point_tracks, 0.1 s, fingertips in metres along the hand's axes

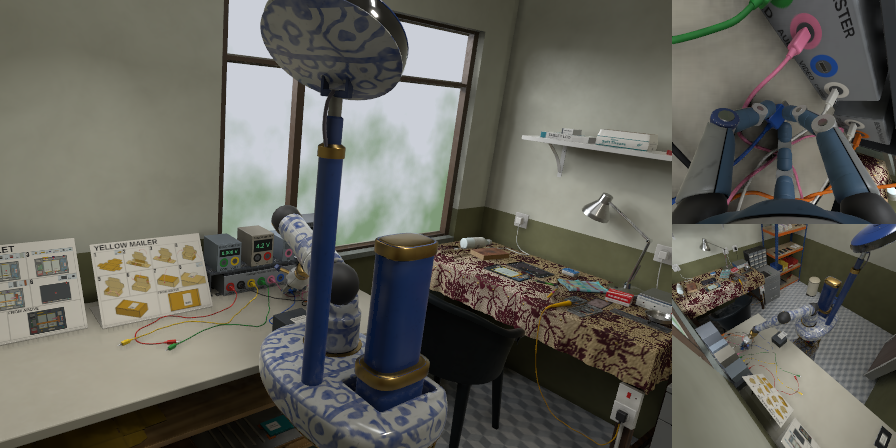R -186 260 2039, -36 47 80, 66 -47 58, 14, tips 0 -20 147, 5 3 147, -16 11 147. Base. Camera 818, 9 -96 -26
0: (298.2, 275.4, 1.943)
1: (286.3, 289.1, 2.029)
2: (292.2, 284.6, 2.049)
3 thumb: (0.000, -0.020, 0.147)
4 index: (0.005, 0.003, 0.147)
5 middle: (-0.016, 0.011, 0.147)
base: (0.000, 0.000, 0.000)

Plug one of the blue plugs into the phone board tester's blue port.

0: (298.6, 275.7, 1.939)
1: (287.0, 289.2, 2.027)
2: (292.3, 285.2, 2.044)
3 thumb: (0.000, -0.018, 0.146)
4 index: (0.003, 0.002, 0.146)
5 middle: (-0.014, 0.009, 0.146)
